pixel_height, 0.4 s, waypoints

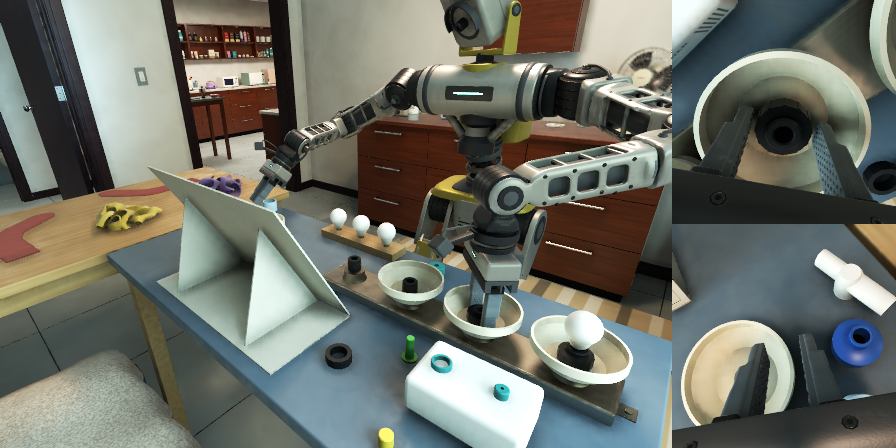R -250 367 1039, -61 72 -33, -49 0 87, 27. L 225 383 499, 0 100 0, 4 -1 100, 51. Base. Camera 450, -1 40 92, 100 4 0

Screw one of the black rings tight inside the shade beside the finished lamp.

R255198082 L481310067499390500500
